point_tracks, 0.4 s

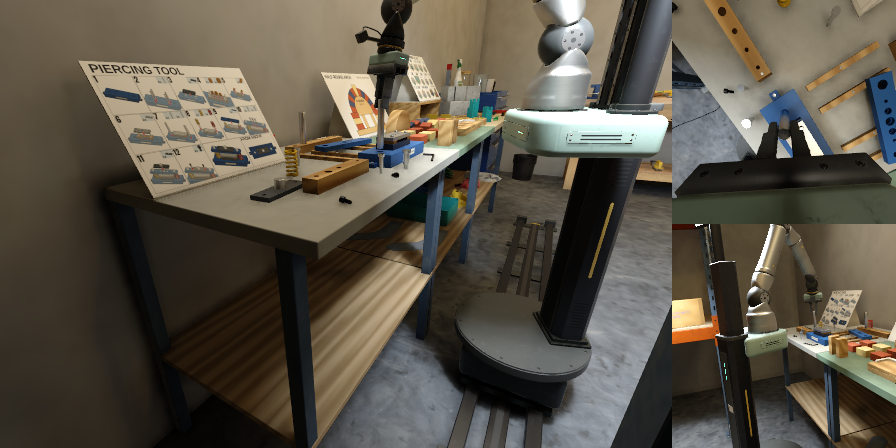R 122 -321 884, -13 95 29, -50 -31 80, 17. Base. Camera 1020, -3 -93 -38
0: (388.3, 53.8, 0.849)
1: (384.8, 103.2, 0.869)
2: (376.3, 102.9, 0.899)
base: (0.000, 0.000, 0.000)

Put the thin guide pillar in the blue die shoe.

0: (388.0, 56.4, 0.852)
1: (382.6, 105.5, 0.878)
2: (378.0, 105.3, 0.895)
